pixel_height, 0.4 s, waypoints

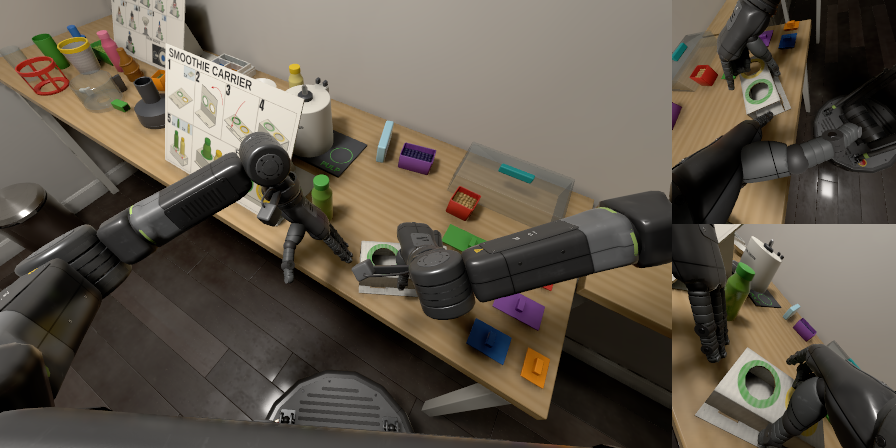R 132 539 294, 1 99 16, 8 -16 98, 72, tips 16 -13 122, 15 104 124, 6 43 74, -9 41 65, -22 39 59. L -74 536 293, -31 92 -24, -95 -33 -2, 96, tips 112 -17 71, 26 -143 98, 4 -150 106, -17 -142 101, -23 -33 62. Base. Camera 607, 0 82 57, 100 0 0

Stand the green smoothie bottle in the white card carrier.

R416234128482500501499t500500500i501502499m500500500r500500501l501500499 L288248109498502497500t500500500i500498497m500497496r500497496l500500501 B500500500
